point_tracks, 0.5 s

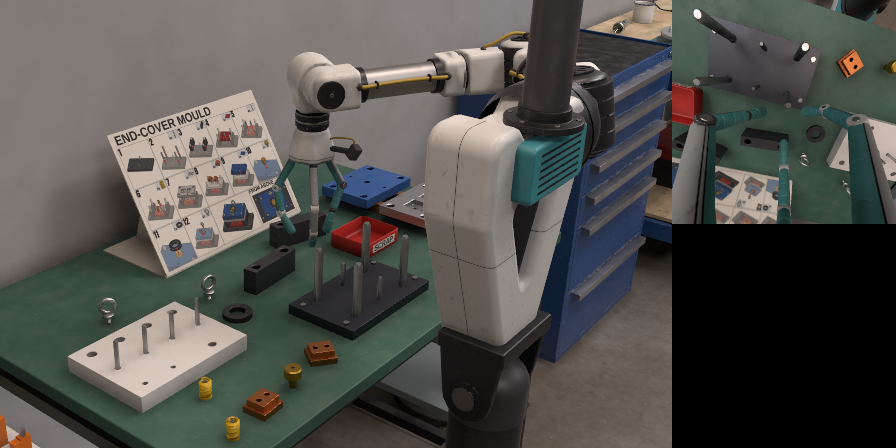R -48 15 1710, -3 91 42, -80 23 -56, 60, tips 0 -36 199, 32 18 200, -31 18 199. Base. Camera 1735, 3 -91 -42
0: (310.2, 170.1, 1.659)
1: (326.3, 225.9, 1.732)
2: (291.1, 236.2, 1.688)
3: (0.000, -0.036, 0.199)
4: (0.032, 0.018, 0.200)
5: (-0.031, 0.018, 0.199)
base: (0.000, 0.000, 0.000)

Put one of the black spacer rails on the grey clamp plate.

0: (280.7, 156.2, 1.707)
1: (302.3, 216.8, 1.756)
2: (259.3, 214.7, 1.760)
3: (0.000, -0.037, 0.199)
4: (0.033, 0.019, 0.200)
5: (-0.032, 0.018, 0.199)
